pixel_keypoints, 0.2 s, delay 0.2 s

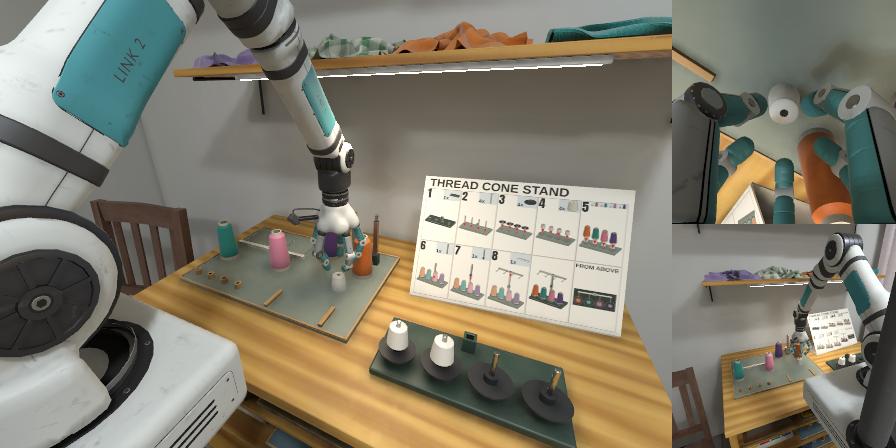R 5 86 759, 4 91 42, 71 -32 63, 54, tips 0 -35 147, 34 -10 147, 21 29 147, -20 28 147, -34 -11 147. Base. Camera 490, -3 -91 -42

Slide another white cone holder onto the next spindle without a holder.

R500498515493571520510555509t500507500i493502500m495494500r503496500l505502500 B500500500
